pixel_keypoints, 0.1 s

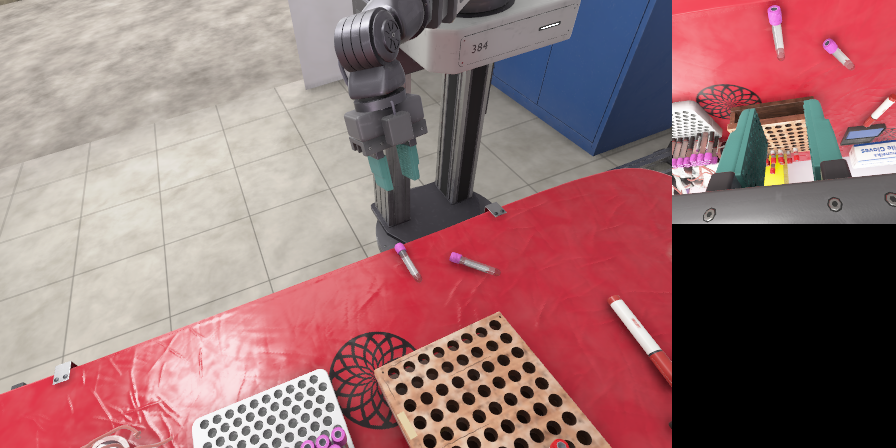R 88 -72 594, 27 86 43, 91 -38 19, 32. Camera 561, -13 -68 -72

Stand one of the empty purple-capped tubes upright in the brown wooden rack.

R542330536544456534575437534
